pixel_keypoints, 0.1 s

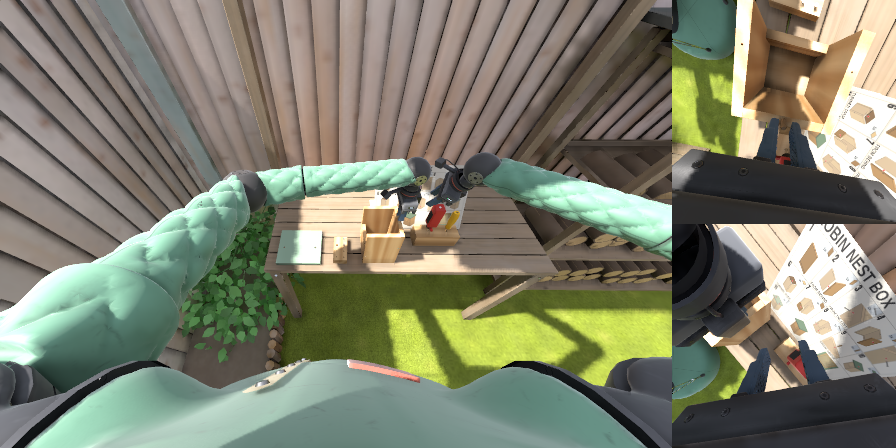R 345 -93 800, -24 26 93, 46 -82 35, 40. L 245 -32 847, 1 61 79, 0 -79 61, 16. Base. Head 0 52. Camera 1643, 0 -61 -79

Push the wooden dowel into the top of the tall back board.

R620438501592470500597450500 L572447491 B500500500
